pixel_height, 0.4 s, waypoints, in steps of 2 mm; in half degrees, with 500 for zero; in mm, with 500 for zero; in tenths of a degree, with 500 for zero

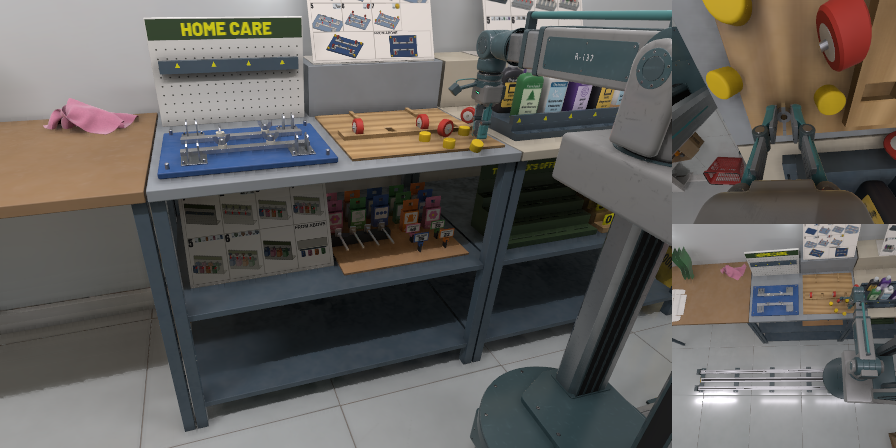R 405 371 1202, 0 100 0, -22 0 97, 17. Base. Camera 1202, 1 49 87, 100 -1 0

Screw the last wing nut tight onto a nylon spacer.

R457107449500478500483 B500500501
